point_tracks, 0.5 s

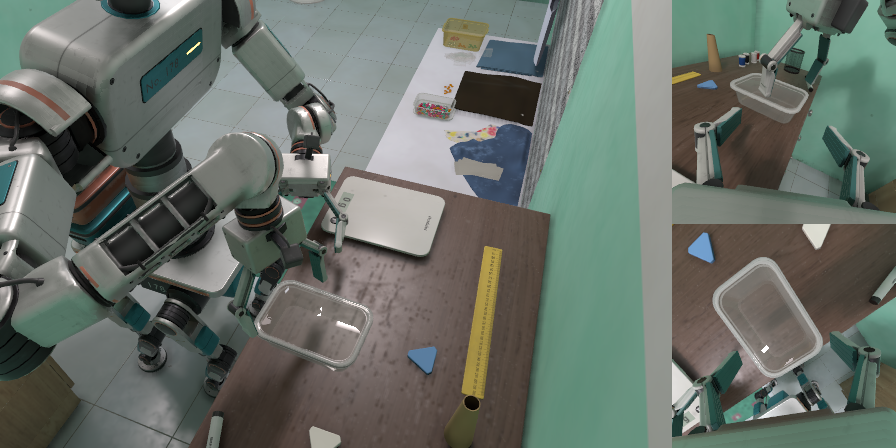R -78 125 808, 14 76 63, -71 52 -47, 134. L -66 39 899, -4 90 -44, -100 -2 5, 126. Camera 751, -2 -68 -73
0: (269.4, 246.5, 0.732)
1: (320.9, 274.3, 0.844)
2: (247.6, 331.6, 0.772)
10: (302.8, 186.7, 0.952)
11: (257.3, 244.1, 0.903)
12: (339.1, 246.3, 0.896)

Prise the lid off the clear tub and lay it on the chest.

0: (264.5, 250.2, 0.733)
1: (306.3, 267.4, 0.860)
2: (259.6, 340.5, 0.766)
10: (302.8, 186.7, 0.952)
11: (257.3, 244.1, 0.902)
12: (339.1, 246.3, 0.896)
